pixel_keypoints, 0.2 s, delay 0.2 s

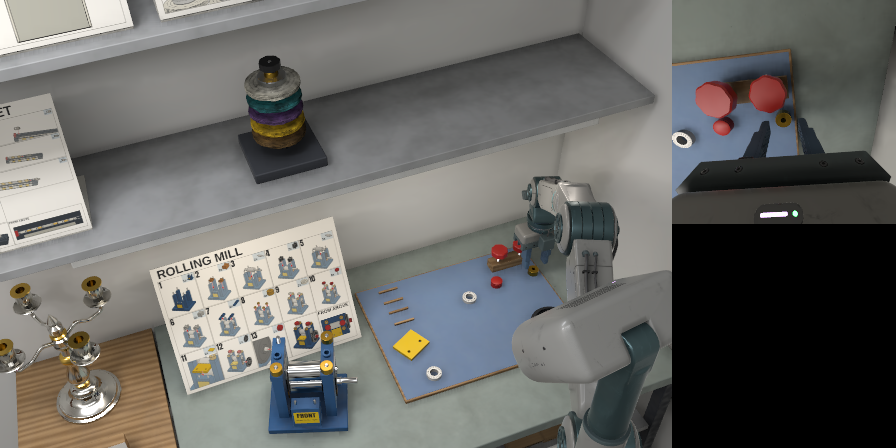R 490 90 1861, 6 73 68, 95 -24 17, 40. Base. Camera 1417, -6 -73 -68

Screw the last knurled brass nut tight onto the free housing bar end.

R700513511 B500500500
